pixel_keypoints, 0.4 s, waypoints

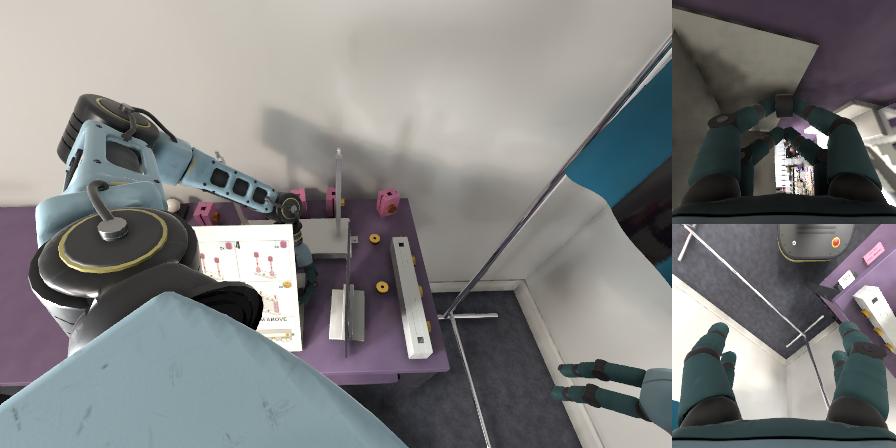R 351 244 354, 0 62 79, -72 -54 43, 112, tips 19 -66 131, 19 66 131, -19 66 131, -19 -66 131. L -83 170 688, 15 94 32, 97 -20 15, 11, tips 19 13 130, 19 -14 131, -19 -6 130, -19 6 130. Base. Head 44 52. Camera 1415, 0 -62 -79

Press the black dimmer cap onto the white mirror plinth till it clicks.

R873779500 L453524491467592491459595493t500496499i500507498m500504498r500496498 E499500
